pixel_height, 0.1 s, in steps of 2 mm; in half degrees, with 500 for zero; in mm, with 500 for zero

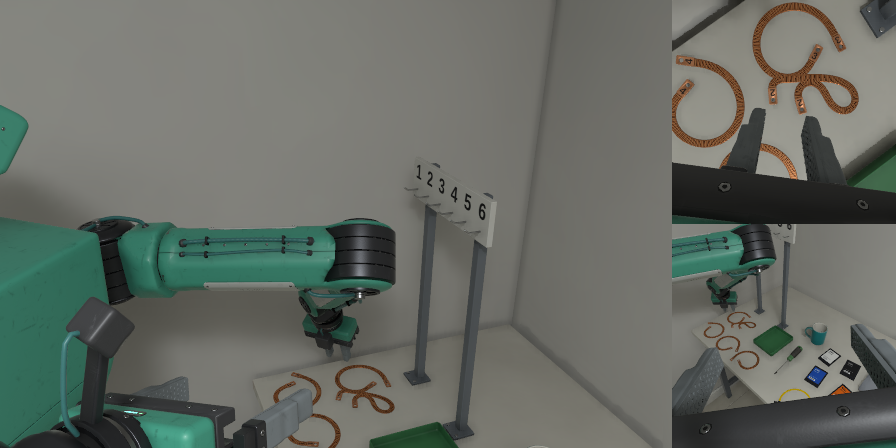R -80 317 389, 44 30 85, 90 -21 -39, 110. L 9 801 1143, 18 92 34, 91 -2 -42, 32. Camera 1708, 0 39 92, 100 -1 0

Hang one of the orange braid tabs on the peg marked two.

R233398695 L338369427501482502500
